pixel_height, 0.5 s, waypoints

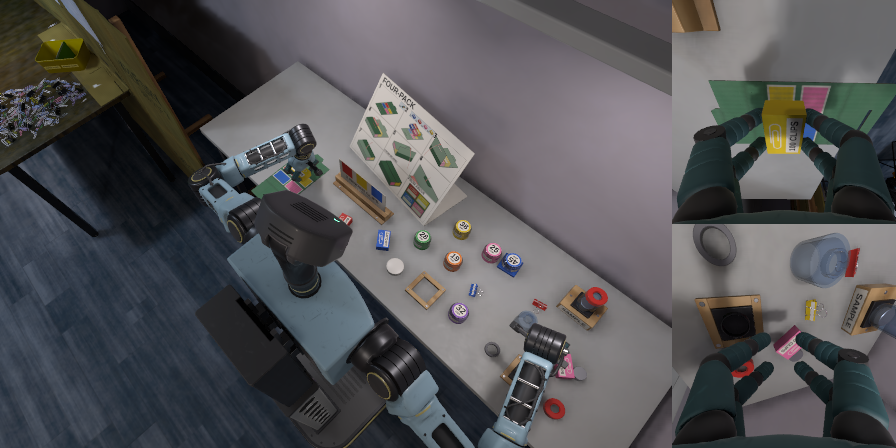R 445 1131 222, 35 93 7, 68 -31 67, 25, tips 19 -21 130, 19 20 130, -19 19 131, -19 -20 130. L -213 1170 862, -18 97 18, -72 0 -69, 35, tips 19 26 131, 19 -26 131, -19 -26 131, -19 26 131. Base. Camera 1233, -7 87 48, 100 8 0

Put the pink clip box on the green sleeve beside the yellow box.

R553357089505531508525t500489500i500513501m500513500r500487501 L300170063500500500485t500493498i500513496m500514496r500487496 B500500500
